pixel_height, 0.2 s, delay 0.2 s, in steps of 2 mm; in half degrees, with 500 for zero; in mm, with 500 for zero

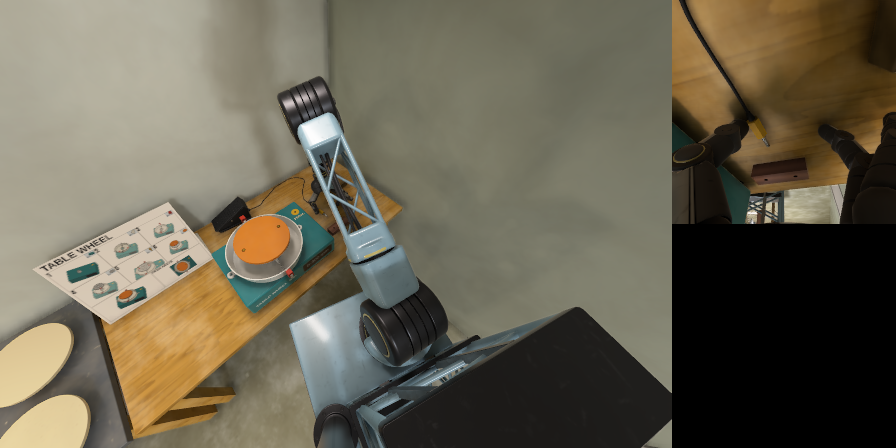R -45 881 754, 14 97 -22, 90 -3 44, 96, tips 0 -61 176, 30 124 157, 0 58 178, -30 125 157. Camera 1626, 0 81 59, 100 0 0

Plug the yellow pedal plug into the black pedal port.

R326206372503493502472t500512499i500500500m500482490r500500500
